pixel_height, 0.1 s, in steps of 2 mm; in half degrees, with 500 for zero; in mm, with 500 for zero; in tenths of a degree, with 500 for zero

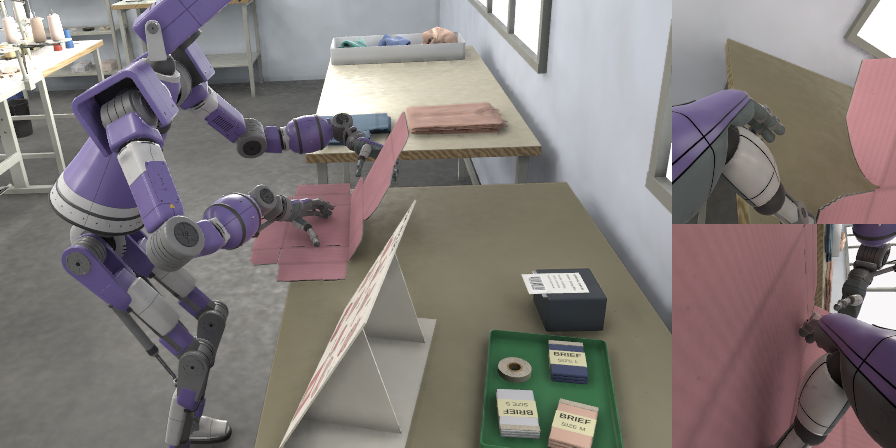R -69 779 1601, 77 63 -8, 14 -3 99, 96, tips 12 -37 105, 18 131 106, 4 131 108, -13 131 104. L 79 721 1865, -6 50 -86, -100 -1 6, 89, tips 15 5 124, 21 -99 125, 4 -98 126, -12 -99 122. Base. Camera 1579, -2 43 90, 100 5 0

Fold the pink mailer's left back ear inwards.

R326238392497502502500t514500500i515486509m500500500 L378173426500495499500t500500500i500500500m500500499r500500500 B500500500
